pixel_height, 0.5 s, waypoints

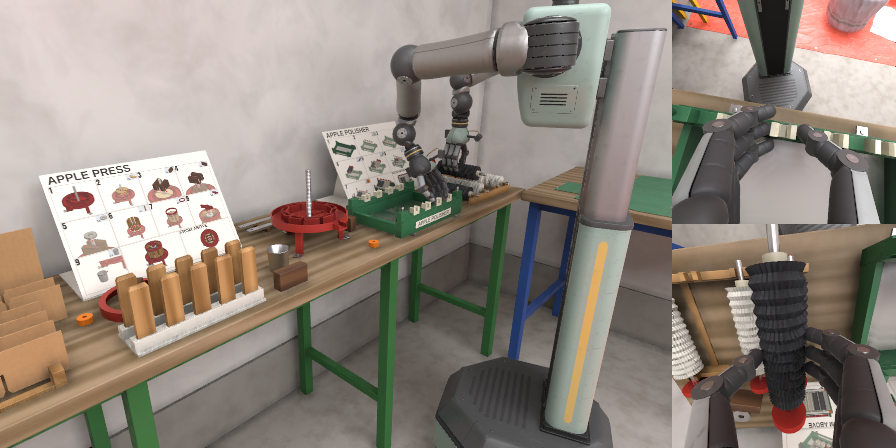R 454 373 1662, 0 100 0, -72 0 -69, 47, tips 0 -33 145, 23 31 146, 0 31 147, -23 31 146. L 322 416 1391, 43 82 -37, -63 -1 -77, 30, tips 0 24 145, 23 -18 146, 0 -24 147, -23 -18 146. Base. Camera 499, 0 34 94, 100 1 0

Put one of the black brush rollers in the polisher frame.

R444163146500501500485t500517496i500490498m500490498r500490498 L435187118500500500511t500506500i500491501m500495500r500490501 B500499500
